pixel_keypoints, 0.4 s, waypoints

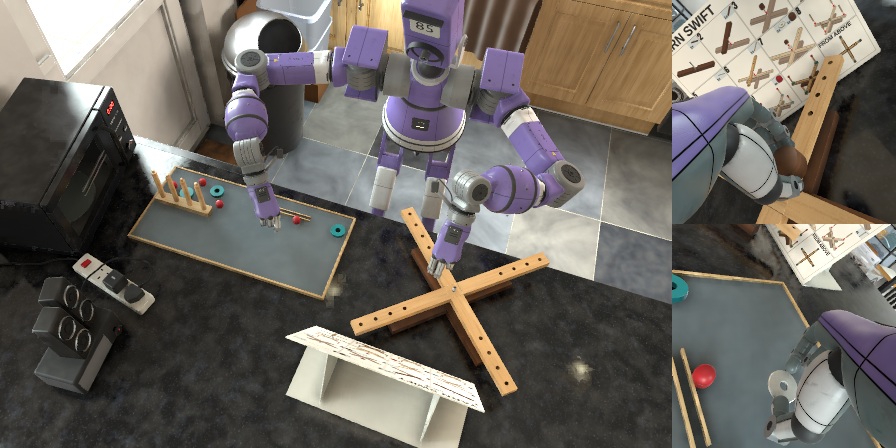R -179 -4 1563, -1 56 83, 36 77 -52, 17, tips 17 24 107, 17 68 108, 6 44 63, -10 43 56. L 255 100 1378, -1 57 82, 39 -76 52, 27, tips 16 -26 124, 24 -69 125, 6 -67 125, -10 -43 55. Base. Camera 1345, 1 -57 -82

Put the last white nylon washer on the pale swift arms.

R432458500435492497437501503t500503498i501496498m500500500r500500500 L608519500602551497598566503t501489498i499506499m500506498r500500500 B500551534
